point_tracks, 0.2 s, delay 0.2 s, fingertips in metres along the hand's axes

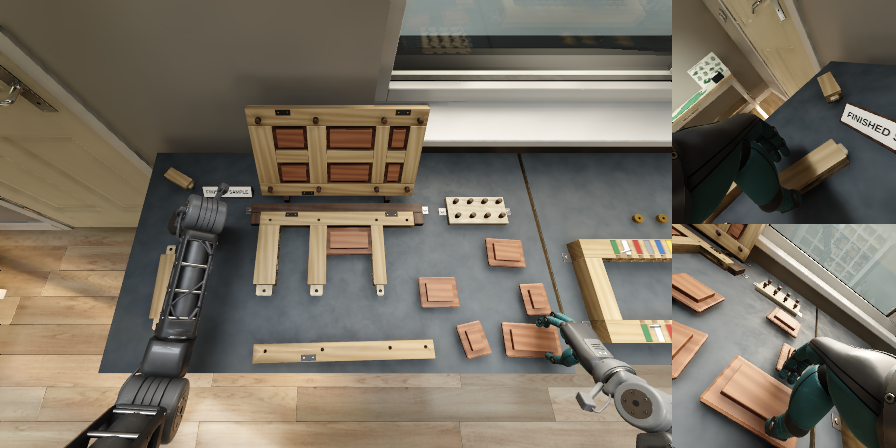R 506 277 686, -1 36 93, 6 -93 36, 55, tips 15 11 125, 23 82 125, 6 81 125, -10 40 66. L -370 17 782, -1 36 93, 98 19 -7, 47, tips 15 -16 124, 23 -78 125, 6 -78 125, -10 -40 66. Base. Head 0 69. Camera 786, 0 -36 -93
0: (588.5, 339.8, 0.574)
1: (549.9, 356.1, 0.673)
2: (543.3, 322.2, 0.700)
3 thumb: (0.015, 0.011, 0.125)
4 index: (0.023, 0.082, 0.125)
5 middle: (0.006, 0.081, 0.125)
6 ring: (-0.010, 0.040, 0.066)
10: (177.1, 211.9, 0.670)
11: (211.1, 231.6, 0.780)
12: (187.8, 226.9, 0.784)
13 thumb: (0.015, -0.016, 0.124)
14 index: (0.023, -0.078, 0.125)
15 middle: (0.006, -0.078, 0.125)
16 ring: (-0.010, -0.040, 0.066)
base: (0.000, 0.000, 0.000)
head: (-0.001, 1.200)

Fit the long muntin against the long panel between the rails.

0: (588.5, 339.7, 0.574)
1: (550.0, 356.1, 0.672)
2: (543.3, 322.0, 0.700)
3 thumb: (0.014, 0.011, 0.125)
4 index: (0.023, 0.081, 0.125)
5 middle: (0.006, 0.082, 0.125)
6 ring: (-0.010, 0.041, 0.065)
10: (183.1, 208.7, 0.689)
11: (214.8, 228.0, 0.800)
12: (191.9, 223.4, 0.803)
13 thumb: (0.015, -0.016, 0.125)
14 index: (0.024, -0.077, 0.126)
15 middle: (0.006, -0.078, 0.126)
16 ring: (-0.010, -0.040, 0.065)
head: (0.000, 1.200)
